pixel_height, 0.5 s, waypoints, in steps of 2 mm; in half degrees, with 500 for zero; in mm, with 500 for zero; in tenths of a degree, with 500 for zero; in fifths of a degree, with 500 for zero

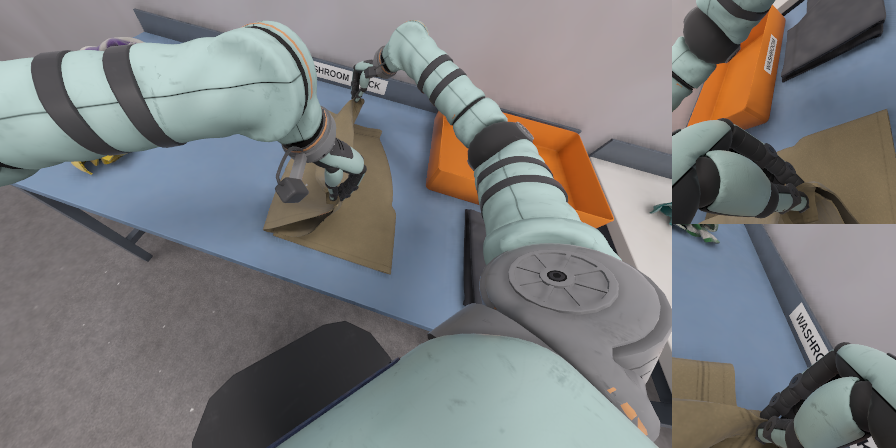R 93 363 644, -13 99 3, -46 -9 88, 0, tips 14 31 105, 18 41 105, 4 39 105. L 29 293 229, -9 100 2, -92 -7 -39, 0, tips 14 -36 105, 18 -48 106, 4 -46 106. Base. Head -29 49. Camera 1275, 9 86 51, 99 -10 0

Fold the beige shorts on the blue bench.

R346093456500500500500t505540475i497477486m501487491 L335193491t505460474i498526485m500514492 B482482499
